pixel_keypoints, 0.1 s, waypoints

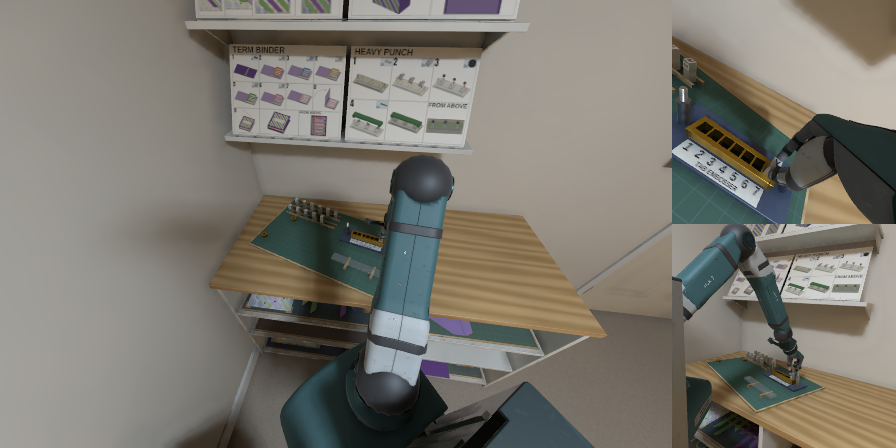R 200 50 955, -14 68 72, 42 -62 67, 3, tips 16 35 124, 16 61 125, 7 45 63. Base. Head -30 43. Camera 770, 0 -73 -69

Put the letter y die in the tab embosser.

R554486500546517504546514496t500503499i500498499m500500500 B500500500 E501500
